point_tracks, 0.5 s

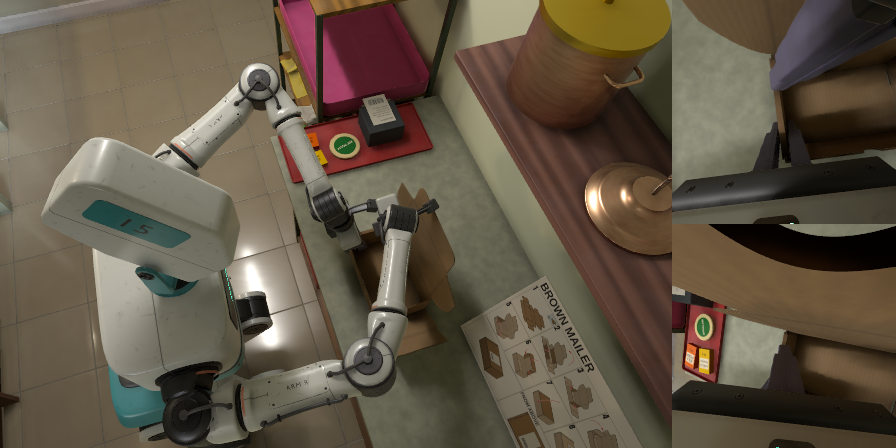R 129 8 1266, 0 5 100, 30 95 -5, 0. L 64 47 1317, 31 34 89, 30 85 -43, 15. Base. Camera 1215, 2 -45 -89
0: (391.5, 223.7, 1.146)
1: (384.7, 222.2, 1.266)
2: (387.1, 229.8, 1.266)
10: (346.1, 225.5, 1.211)
11: (361.3, 246.6, 1.310)
12: (357.1, 235.1, 1.325)
base: (0.000, 0.000, 0.000)

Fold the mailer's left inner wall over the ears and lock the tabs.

0: (392.6, 223.9, 1.119)
1: (386.2, 224.6, 1.240)
2: (388.6, 232.3, 1.238)
10: (346.6, 225.6, 1.212)
11: (361.5, 245.6, 1.312)
12: (358.0, 236.2, 1.325)
